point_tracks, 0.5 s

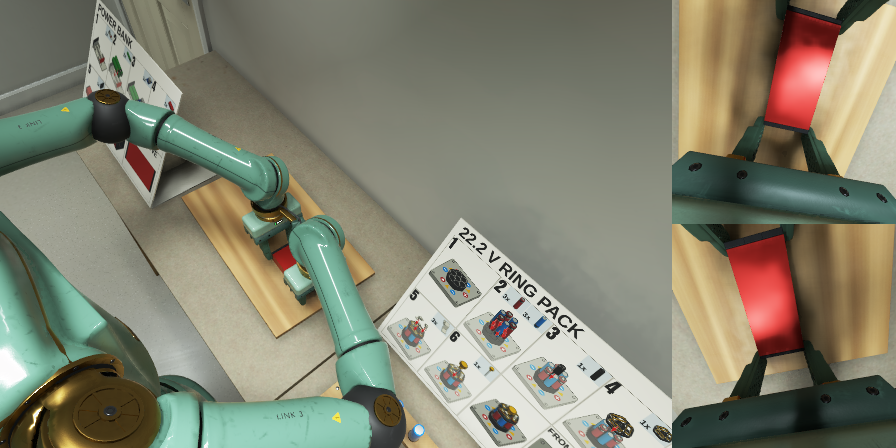R -45 136 934, -7 51 85, 80 -49 36, 50. L -122 49 990, 4 63 78, -80 48 -35, 50. Base. Camera 878, 3 -56 -83
0: (314.5, 264.0, 0.831)
1: (298.6, 299.1, 0.921)
2: (326.4, 280.8, 0.946)
10: (270.1, 209.2, 0.897)
11: (264.6, 253.7, 0.978)
12: (291.9, 237.6, 1.002)
base: (0.000, 0.000, 0.000)

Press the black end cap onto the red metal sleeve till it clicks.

0: (315.0, 265.3, 0.831)
1: (295.6, 301.9, 0.919)
2: (329.9, 279.3, 0.949)
10: (269.9, 208.9, 0.898)
11: (261.1, 255.2, 0.976)
12: (294.8, 235.8, 1.006)
